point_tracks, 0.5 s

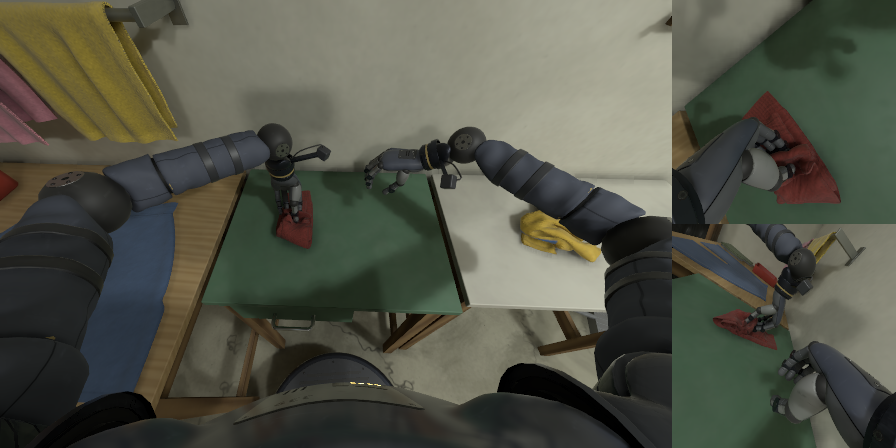R 114 -99 632, -30 49 82, -91 -40 -9, 31, tips 15 24 124, 21 70 125, 4 70 125, -12 70 122, -28 72 110. L -111 -20 652, 4 95 32, 5 32 -95, 9, tips 15 -36 124, 22 -59 126, 4 -59 125, -12 -59 122, -28 -61 109. Base. Head -3 54. Camera 1345, 0 -59 -81
0: (400.8, 153.6, 0.534)
1: (385.8, 190.1, 0.635)
2: (368.9, 182.2, 0.630)
3: (0.015, 0.024, 0.124)
4: (0.021, 0.070, 0.125)
5: (0.004, 0.070, 0.125)
6: (-0.012, 0.070, 0.122)
7: (-0.028, 0.072, 0.110)
10: (290.9, 171.7, 0.614)
11: (294.6, 217.2, 0.639)
12: (295.7, 214.2, 0.666)
13: (0.015, -0.036, 0.124)
14: (0.022, -0.059, 0.126)
15: (0.004, -0.059, 0.125)
16: (-0.012, -0.059, 0.122)
17: (-0.028, -0.061, 0.109)
base: (0.000, 0.000, 0.000)
head: (-0.060, 0.942)

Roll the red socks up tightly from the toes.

0: (400.8, 153.5, 0.534)
1: (385.8, 190.0, 0.635)
2: (368.9, 182.2, 0.630)
7: (-0.028, 0.072, 0.109)
10: (289.7, 171.1, 0.593)
11: (294.5, 216.0, 0.642)
12: (295.8, 207.4, 0.680)
13: (0.015, -0.028, 0.125)
14: (0.021, -0.066, 0.125)
15: (0.004, -0.066, 0.125)
16: (-0.012, -0.067, 0.122)
17: (-0.028, -0.068, 0.109)
head: (-0.057, 0.939)
